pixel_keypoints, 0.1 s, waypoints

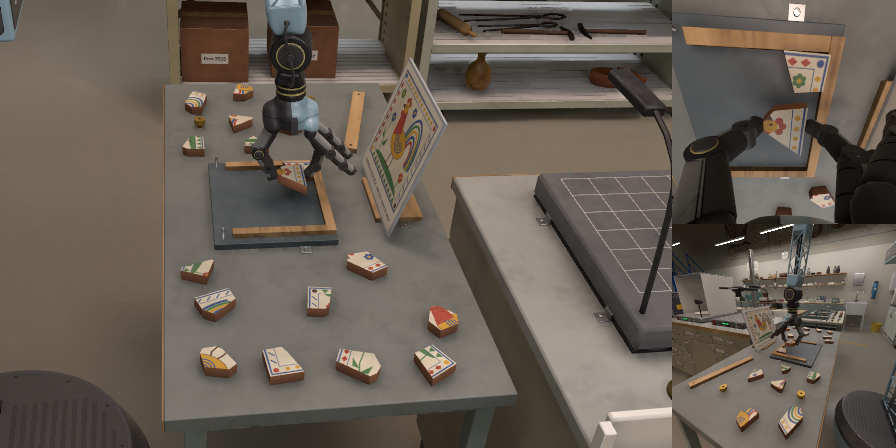R -97 -114 1766, -4 81 59, 99 -6 15, 52, tips 0 -38 176, 30 126 155, 0 37 179, -30 124 157. Base. Camera 1013, 7 -81 -58

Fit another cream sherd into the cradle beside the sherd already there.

R452348503437423503465422502t500505499i500500500m500492499r500503497 B500500500
